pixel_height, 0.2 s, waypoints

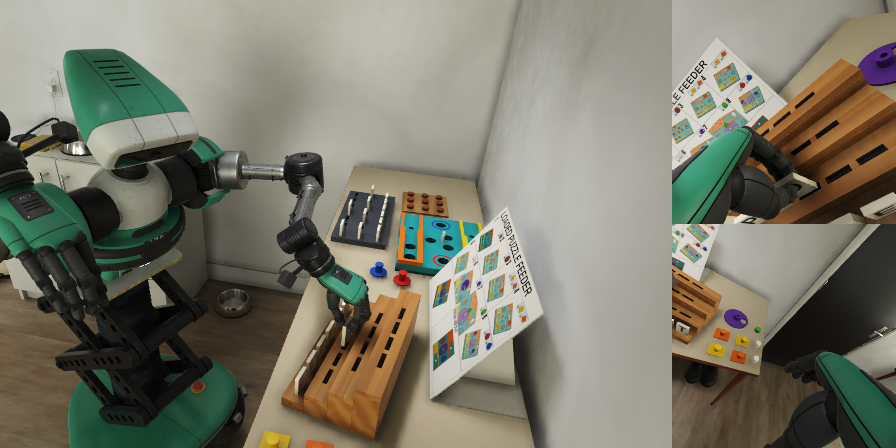R -328 388 492, 0 100 0, 86 0 -51, 96, tips 15 -12 123, 21 106 124, 4 106 125, -13 107 122, -28 104 102. L 69 645 734, 10 99 6, -95 8 32, 3, tips 14 -37 124, 24 -54 126, 6 -56 125, -10 -42 56, -22 -42 50. Base. Camera 755, 3 48 87, 100 -7 0

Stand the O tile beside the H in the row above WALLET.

R069283366500500500500 L347325107500496500497t502484495i499509497m500506498r501501500l501501500 B500500500
